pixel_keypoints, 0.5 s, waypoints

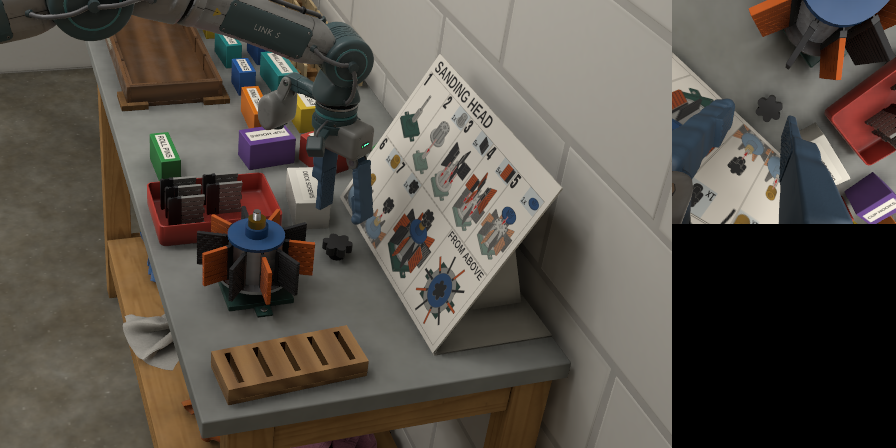R -13 -36 1674, -9 83 54, -76 -41 50, 60. Camera 993, 8 -83 -55

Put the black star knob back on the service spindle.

R495429525508540525471510524
